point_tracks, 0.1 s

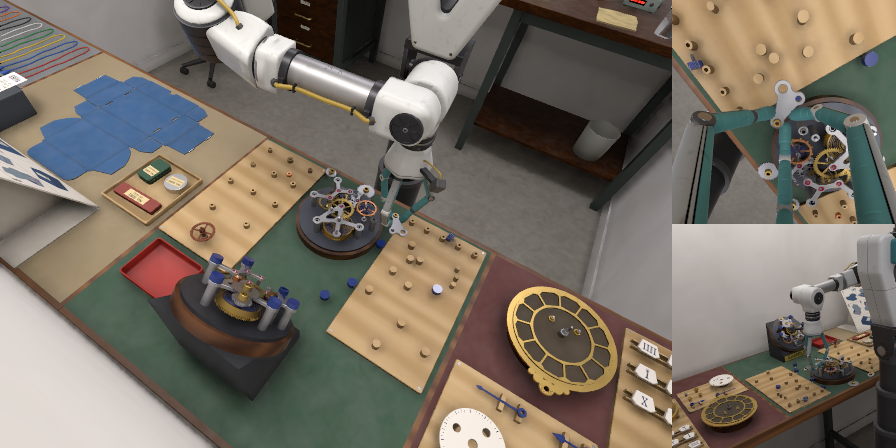R 120 -13 784, -6 63 77, -100 -8 -1, 14, tips 0 -17 199, 11 7 198, -8 6 197. Camera 1547, 8 -61 -79
0: (403.4, 175.5, 0.691)
1: (399.8, 217.6, 0.784)
2: (383.9, 216.4, 0.783)
3: (0.000, -0.017, 0.199)
4: (0.011, 0.007, 0.198)
5: (-0.008, 0.006, 0.197)

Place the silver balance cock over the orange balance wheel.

0: (380.0, 159.4, 0.705)
1: (376.8, 202.9, 0.797)
2: (367.5, 202.5, 0.797)
3: (-0.001, -0.005, 0.195)
4: (0.009, 0.001, 0.196)
5: (-0.004, -0.005, 0.194)
